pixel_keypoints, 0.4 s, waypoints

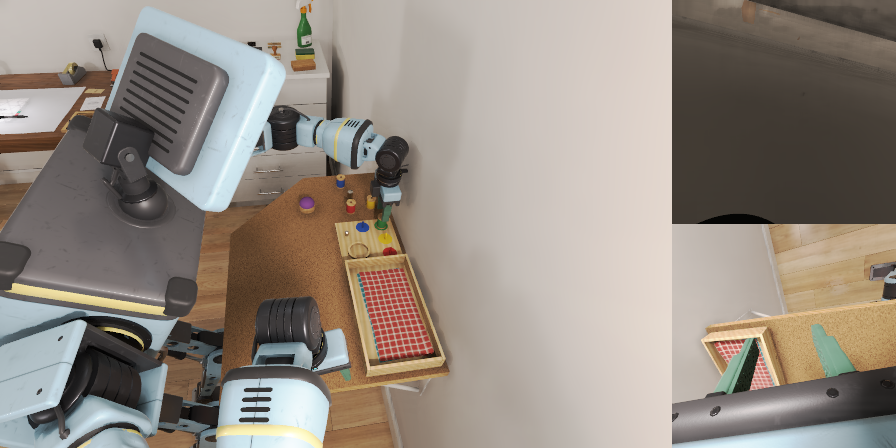R -16 268 630, 22 65 73, -96 26 6, 60. L 140 -37 1071, -2 68 73, 15 73 -67, 42. Base. Camera 812, 2 -69 -72

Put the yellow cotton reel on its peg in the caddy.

R471686500 L543403530541462526536438530 B500500500
